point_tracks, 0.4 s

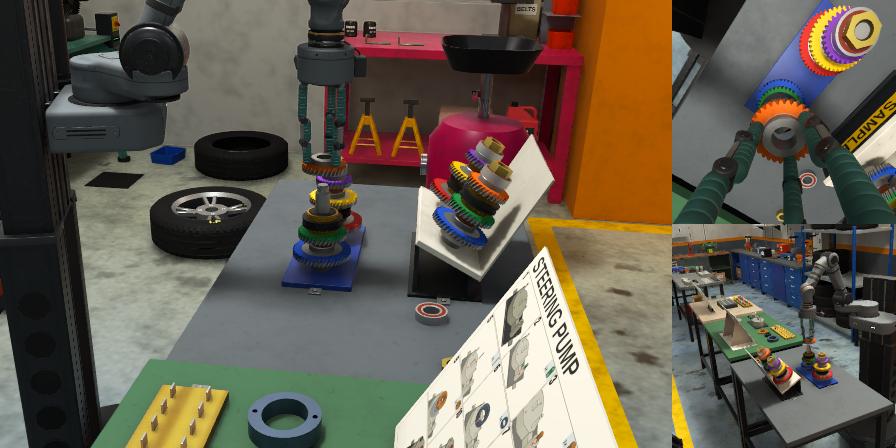R -22 -127 1339, -2 93 38, 28 -36 89, 48. Base. Camera 583, 2 -93 -38
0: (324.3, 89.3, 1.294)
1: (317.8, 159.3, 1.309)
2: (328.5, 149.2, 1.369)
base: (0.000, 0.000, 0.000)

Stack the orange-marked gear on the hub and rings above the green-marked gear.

0: (323.6, 89.5, 1.282)
1: (317.8, 159.3, 1.301)
2: (327.1, 150.6, 1.353)
